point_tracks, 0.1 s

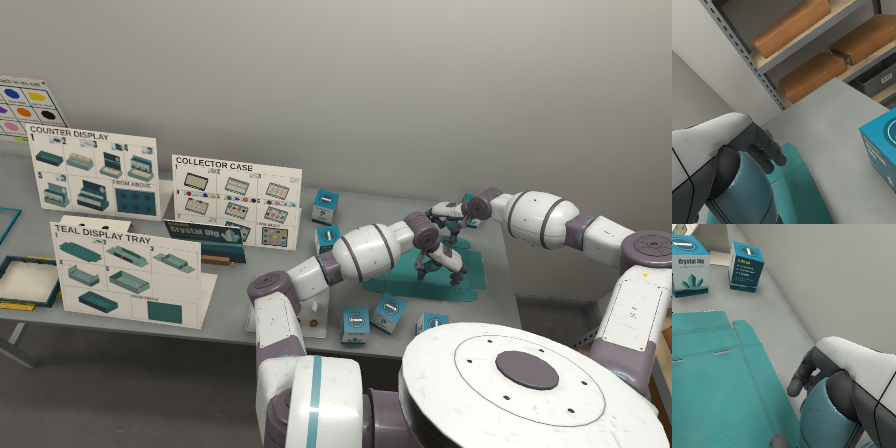R 358 36 1453, -4 71 71, -59 -59 55, 32, tips 24 22 136, 24 94 138, 8 54 93. L 329 174 1344, -9 58 81, -99 -10 -4, 87, tips 21 -4 153, 30 -112 155, 6 -112 154. Base. Camera 1269, 9 -58 -81
0: (445.0, 208.2, 1.369)
1: (442.6, 237.8, 1.439)
2: (431.8, 228.9, 1.467)
3: (0.024, 0.022, 0.136)
4: (0.024, 0.094, 0.138)
5: (0.008, 0.054, 0.093)
10: (448.4, 257.9, 1.246)
11: (420.5, 275.1, 1.342)
12: (453.0, 278.3, 1.346)
13: (0.021, -0.004, 0.153)
14: (0.030, -0.112, 0.155)
15: (0.006, -0.112, 0.154)
base: (0.000, 0.000, 0.000)

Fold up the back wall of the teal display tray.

0: (443.6, 206.3, 1.396)
1: (441.3, 235.5, 1.467)
2: (430.7, 226.8, 1.495)
3: (0.023, 0.022, 0.136)
4: (0.023, 0.095, 0.138)
10: (446.0, 263.1, 1.270)
11: (418.6, 279.6, 1.365)
12: (450.6, 282.7, 1.369)
